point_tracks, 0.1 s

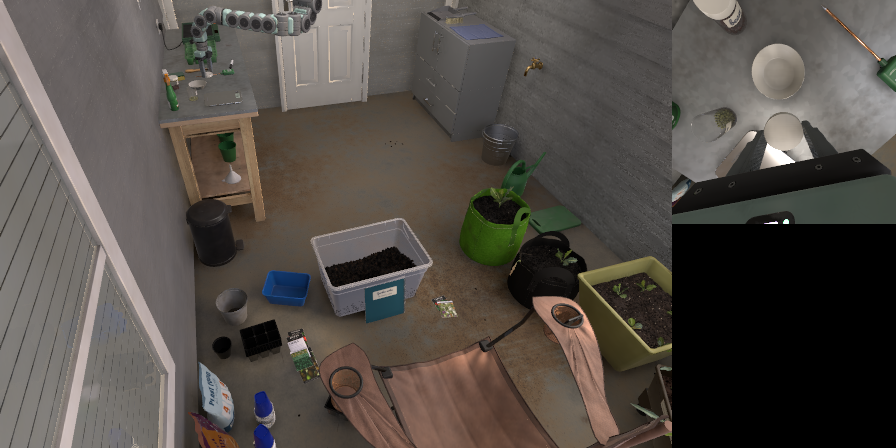R -774 -907 2589, 0 75 67, 36 -62 70, 60. Base. Camera 2032, 0 -75 -66
0: (202.4, 52.4, 2.509)
1: (202.8, 75.0, 2.561)
2: (210.3, 70.0, 2.617)
base: (0.000, 0.000, 0.000)

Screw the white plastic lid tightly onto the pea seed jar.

0: (202.5, 52.4, 2.510)
1: (203.3, 74.7, 2.565)
2: (209.9, 70.3, 2.614)
base: (0.032, 0.030, 0.000)
